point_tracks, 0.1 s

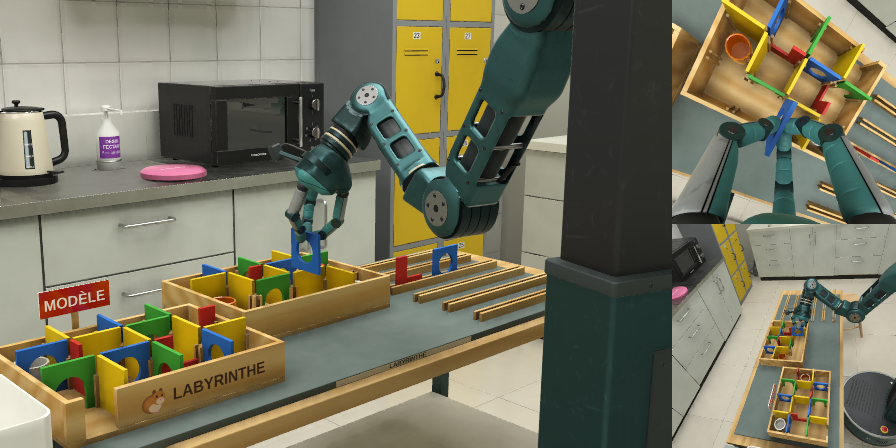R -48 16 1488, -25 88 41, 73 -11 67, 2, tips 0 -13 152, 7 4 150, -7 4 150. Base. Camera 486, 0 -98 -20
0: (324.2, 169.1, 1.438)
1: (302.1, 233.2, 1.480)
2: (312.0, 231.7, 1.495)
3: (0.000, -0.013, 0.152)
4: (0.007, 0.004, 0.150)
5: (-0.007, 0.004, 0.150)
base: (0.000, 0.000, 0.000)

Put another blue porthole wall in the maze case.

0: (324.7, 170.3, 1.440)
1: (303.1, 234.5, 1.481)
2: (311.9, 233.2, 1.495)
3: (0.000, 0.007, 0.140)
4: (0.000, -0.009, 0.143)
5: (-0.002, -0.009, 0.144)
